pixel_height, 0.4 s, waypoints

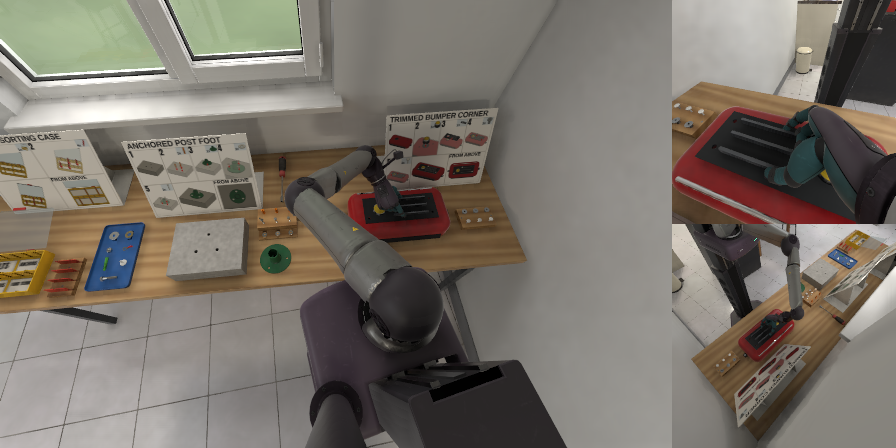R 245 868 534, 59 80 6, 10 1 -100, 43, tips 18 6 124, 16 85 125, 6 44 63, -10 43 56, -22 42 51. Base. Camera 956, 0 88 47, 100 0 0

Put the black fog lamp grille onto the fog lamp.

R401205091500500501485t499533495i502468494r500500500l500500500 B500500500
